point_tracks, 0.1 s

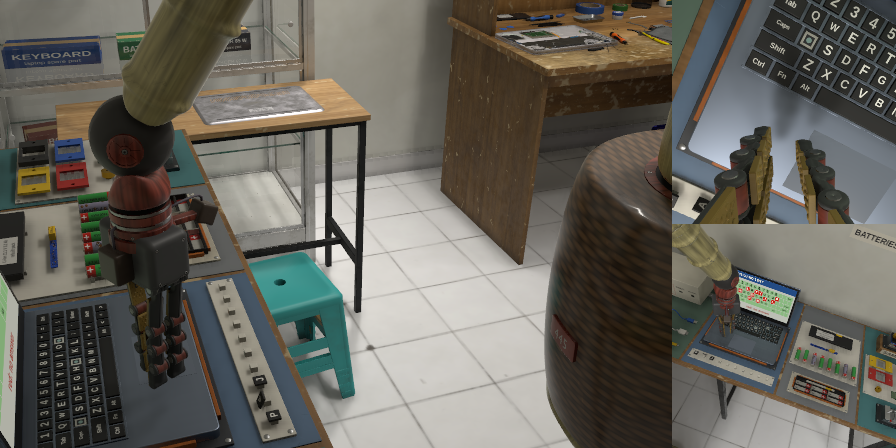R -207 157 901, -2 88 47, -75 -32 57, 20. Base. Camera 628, 1 -88 -47
0: (146.2, 270.3, 0.844)
1: (167.0, 366.0, 0.889)
2: (145.5, 351.5, 0.912)
base: (0.000, 0.000, 0.000)

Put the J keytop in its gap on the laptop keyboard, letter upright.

0: (202.6, 266.7, 0.858)
1: (225.8, 356.3, 0.911)
2: (193.9, 351.0, 0.919)
